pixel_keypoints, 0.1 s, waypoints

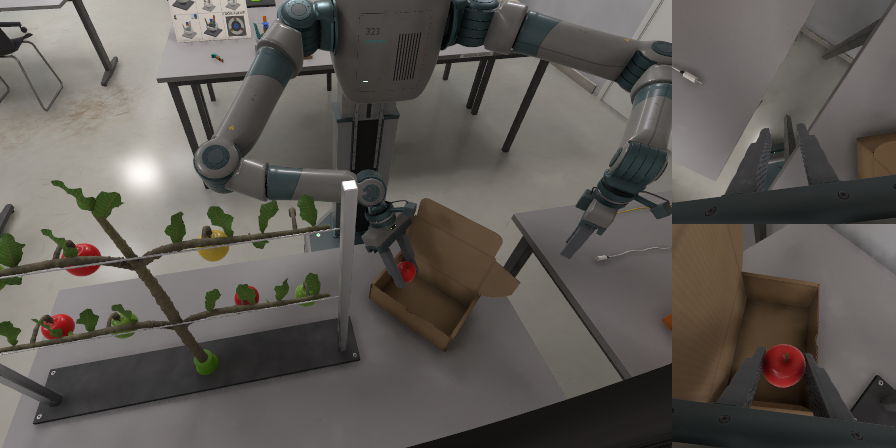R 181 131 909, 41 83 38, -65 56 -51, 51. L 579 56 877, -1 67 75, -64 57 -52, 36. Camera 887, 1 -66 -75

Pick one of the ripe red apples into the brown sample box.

R551536537574578532561601538 L758483499728543499735522499
